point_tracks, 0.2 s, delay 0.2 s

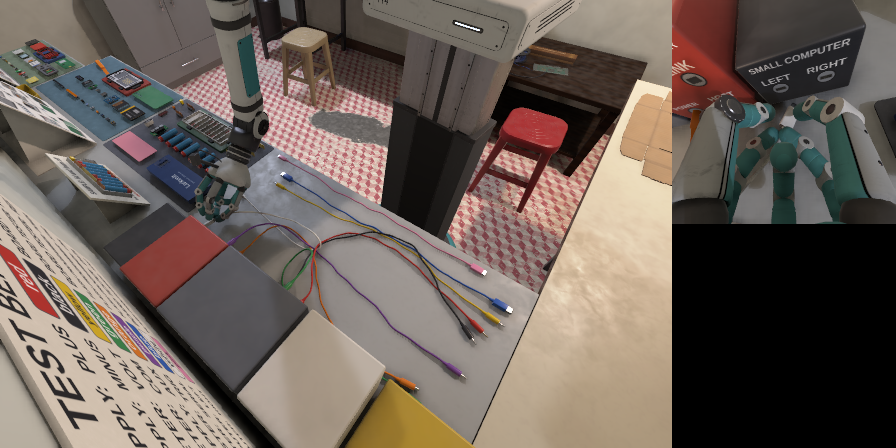R -310 -24 810, -39 92 10, 12 -6 99, 19, tips 0 -29 146, 28 -9 147, 2 2 142, 12 -17 93, -13 -4 147. Base. Camera 669, -3 -60 -80
0: (231.6, 170.3, 0.798)
1: (211.2, 213.8, 0.791)
2: (218.7, 213.4, 0.829)
3: (0.000, -0.029, 0.146)
4: (0.028, -0.009, 0.147)
5: (0.002, 0.002, 0.142)
6: (0.012, -0.017, 0.093)
7: (-0.013, -0.004, 0.147)
base: (0.000, 0.000, 0.000)

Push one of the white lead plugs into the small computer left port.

0: (231.6, 170.3, 0.798)
1: (211.3, 213.8, 0.791)
2: (218.7, 213.4, 0.829)
5: (0.001, 0.001, 0.142)
7: (-0.012, -0.004, 0.146)
